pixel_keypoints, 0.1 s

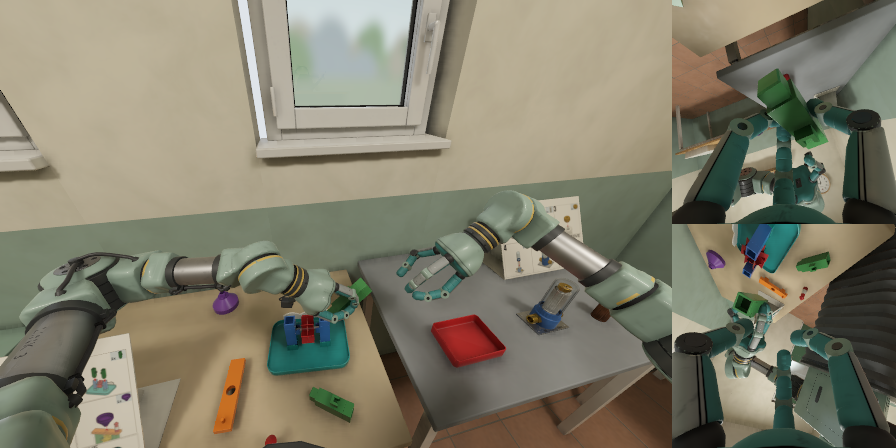R 163 133 472, -75 64 17, 22 48 -85, 38, tips 0 -47 146, 15 9 147, -15 8 147. L 33 189 520, 70 48 53, -37 -39 84, 17, tips 0 37 147, 5 -4 146, -5 -3 145. Base. Head 12 30. Camera 687, 0 -87 -50

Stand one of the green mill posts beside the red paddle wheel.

R614550503559584500574620494t500500500i500500500m500500500 L482609442522621446530646430t500479493i478514482m522512483 B500500500 E500500
